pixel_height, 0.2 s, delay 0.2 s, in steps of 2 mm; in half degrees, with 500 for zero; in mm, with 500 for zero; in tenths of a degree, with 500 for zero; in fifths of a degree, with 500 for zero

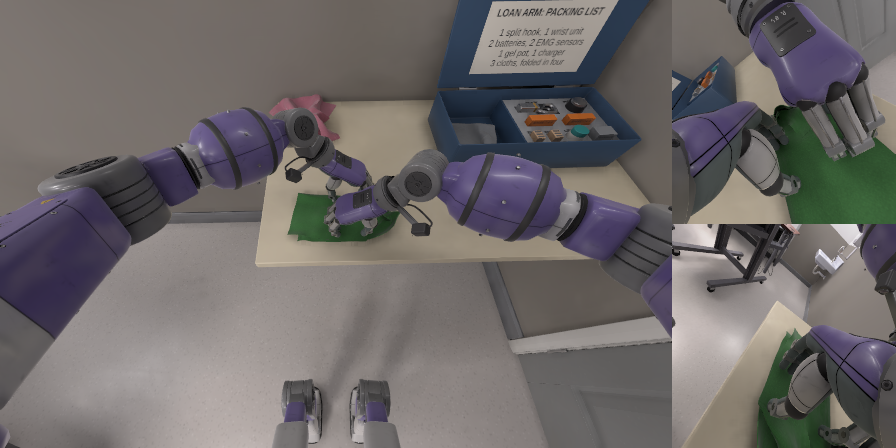R 34 508 275, -2 100 7, -100 -2 3, 45, tips 15 17 124, 21 77 125, 4 77 125, -13 77 121. L 30 508 364, 2 100 0, -100 2 3, 48, tips 15 -16 124, 21 -78 125, 4 -79 125, -13 -78 122. Base. Head 0 60. Camera 1288, 0 87 50, 100 0 0

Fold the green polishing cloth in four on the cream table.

R350230388t500500500i500500500m500500500r500500500 L347199388500500500501t500500500i500500500m500500500r500500500 B500500500
